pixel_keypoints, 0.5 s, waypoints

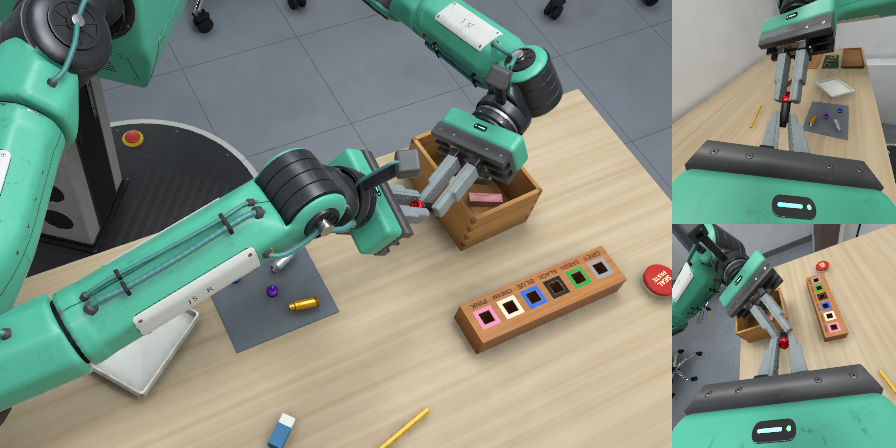R 92 -21 962, 61 4 79, 41 84 -35, 15. L 121 -27 994, -62 75 -23, -71 -41 57, 13. Camera 976, 9 -54 -84

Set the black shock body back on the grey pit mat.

R516464500568444501583501499 L651359500590461496603471504
